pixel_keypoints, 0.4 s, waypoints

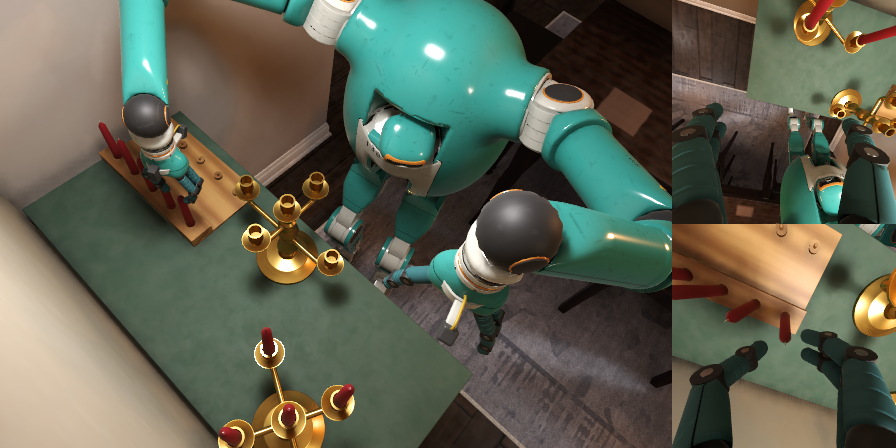R -338 -71 951, -10 46 88, 96 28 -4, 36, tips 0 -27 145, 12 26 146, -12 27 146. L 139 116 605, -10 47 88, -85 -50 17, 126, tips 0 75 145, 12 -74 147, -12 -74 147. Base. Camera 1014, 10 -47 -88

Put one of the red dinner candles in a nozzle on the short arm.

R333421547335461542356470543t500501500i500498500m500498501 B500500500
